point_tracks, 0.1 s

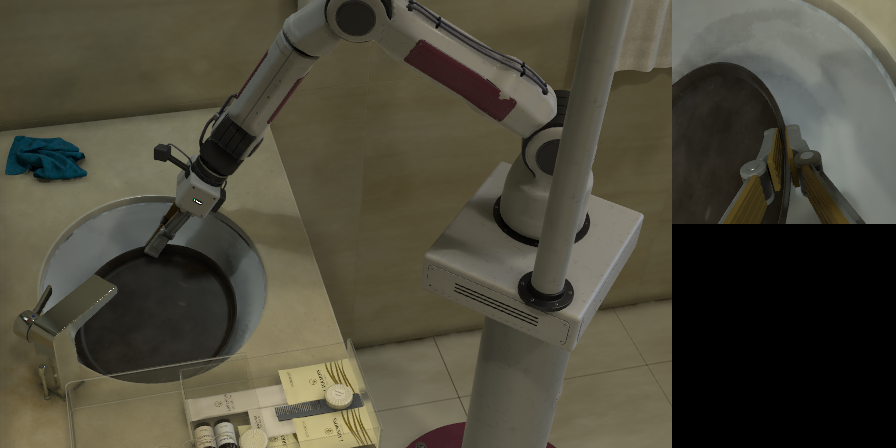R -328 38 2034, -58 70 42, -8 -56 83, 6. Camera 2131, 4 -76 -65
0: (188.7, 197.3, 1.984)
1: (153.7, 248.3, 2.023)
2: (154.5, 240.1, 2.045)

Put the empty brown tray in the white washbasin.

0: (186.8, 206.5, 1.997)
1: (153.1, 256.7, 2.039)
2: (153.8, 250.2, 2.056)
